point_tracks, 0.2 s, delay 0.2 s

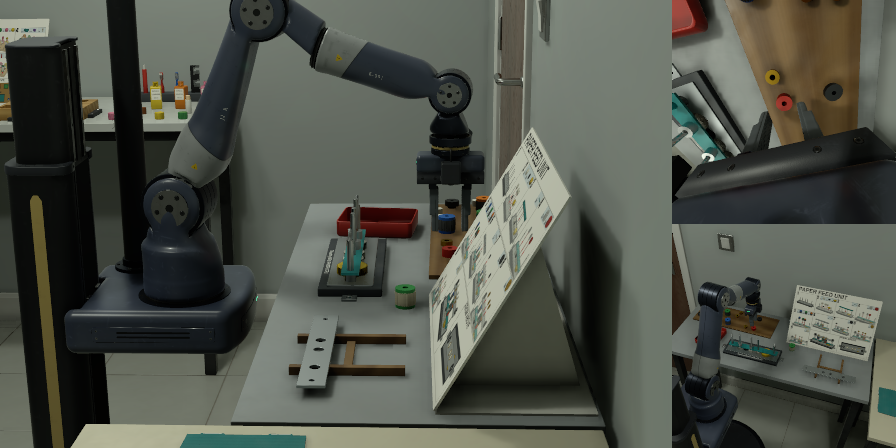R 192 -1 1892, 2 96 26, 100 0 -7, 39. Base. Camera 570, -2 -96 -27
0: (449.4, 152.6, 1.861)
1: (431.4, 222.3, 1.894)
2: (466.3, 222.4, 1.890)
base: (0.000, 0.000, 0.000)

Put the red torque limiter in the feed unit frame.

0: (449.2, 161.2, 1.864)
1: (431.2, 230.6, 1.898)
2: (466.1, 230.7, 1.894)
